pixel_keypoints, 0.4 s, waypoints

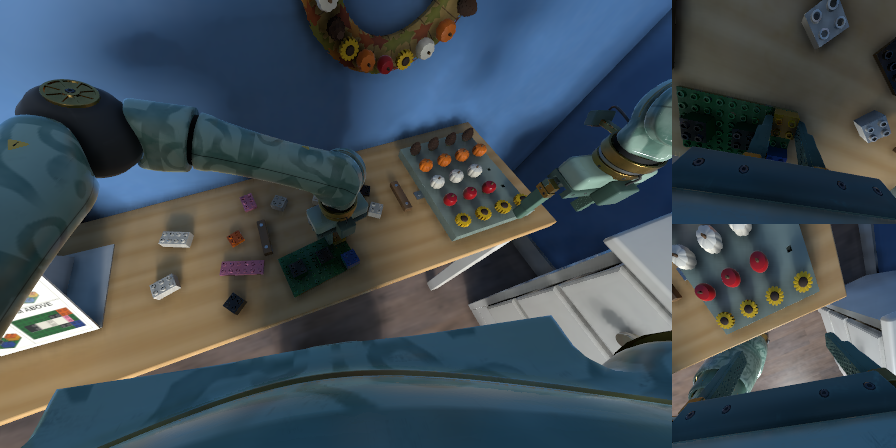R 408 -32 460, 0 47 88, 99 -12 6, 110. L 3 25 558, -1 47 88, 88 -41 23, 30. Base. Camera 530, 0 -47 -88

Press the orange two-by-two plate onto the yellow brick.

R776409501 L501474504512508505488525501 B500500500
